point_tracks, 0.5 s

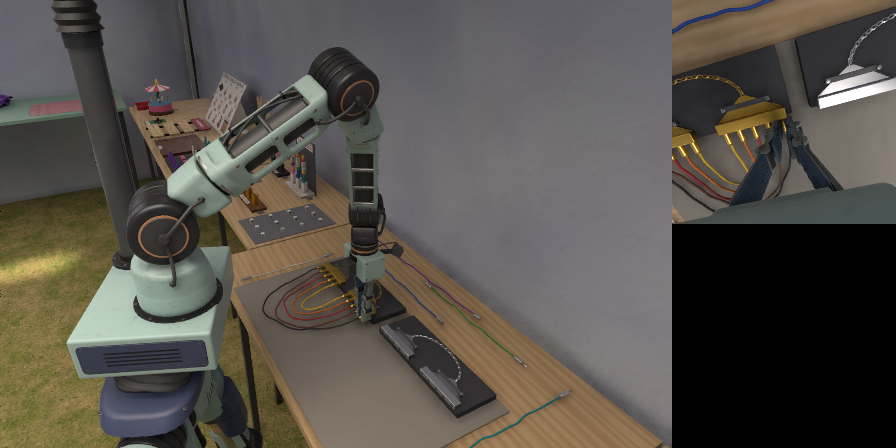R 69 219 1179, 2 88 47, 46 41 -79, 8. Base. Camera 791, -1 -88 -47
0: (363.2, 270.3, 1.123)
1: (360.0, 307.6, 1.190)
2: (365.6, 313.8, 1.168)
base: (0.000, 0.000, 0.000)

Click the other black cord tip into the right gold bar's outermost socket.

0: (362.8, 270.0, 1.123)
1: (357.6, 305.8, 1.195)
2: (366.5, 315.3, 1.161)
